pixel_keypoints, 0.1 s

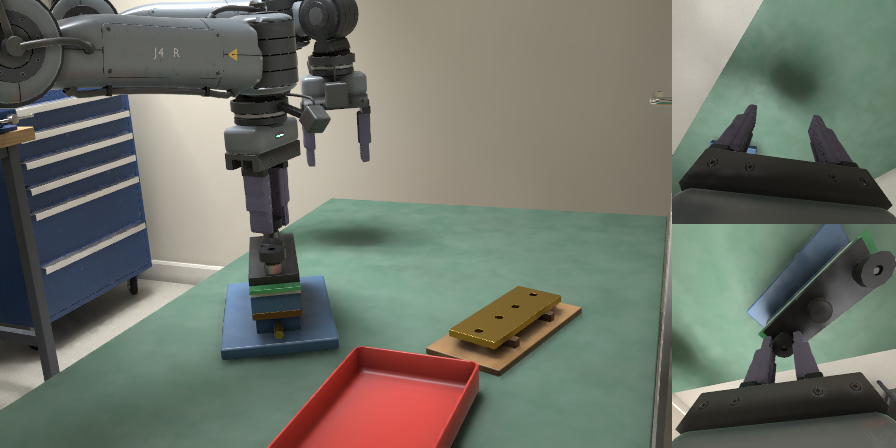R -83 -6 947, 6 95 29, -47 28 -84, 27. L 3 -106 1155, 6 95 29, 99 -9 9, 72. Base. Camera 1237, -6 -95 -29

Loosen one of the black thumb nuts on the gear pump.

R425350500434488490433495511 L496278500 B500500500
